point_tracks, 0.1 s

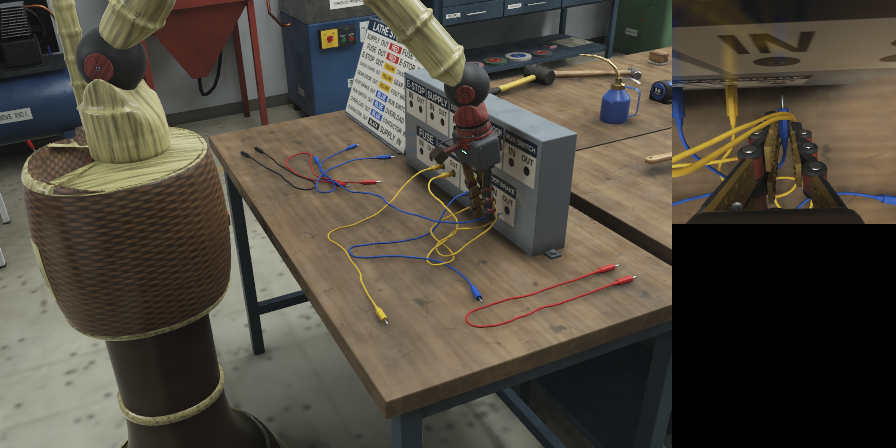R 306 -27 1349, 25 81 53, 37 43 -82, 11. Base. Camera 716, -7 -88 -47
0: (477.3, 159.2, 1.285)
1: (480.8, 206.8, 1.361)
2: (489.2, 213.0, 1.336)
base: (0.000, 0.000, 0.000)

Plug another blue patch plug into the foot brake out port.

0: (478.0, 158.9, 1.288)
1: (482.8, 207.6, 1.360)
2: (488.3, 211.6, 1.343)
